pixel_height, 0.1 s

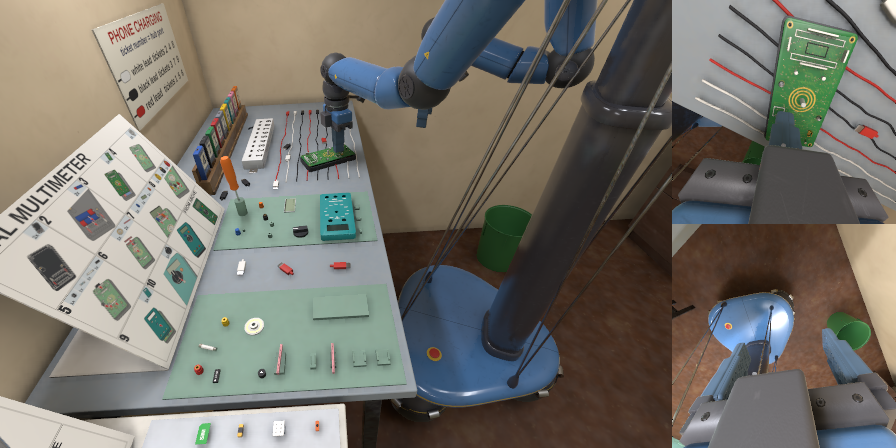R 255 410 975, 0 100 0, 36 0 93, 94. L -11 467 904, 0 100 0, -45 0 90, 0. Base. Camera 509, -3 65 76, 100 4 0

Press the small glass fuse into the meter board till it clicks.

R424115099 L338148037500500500500 B500500500
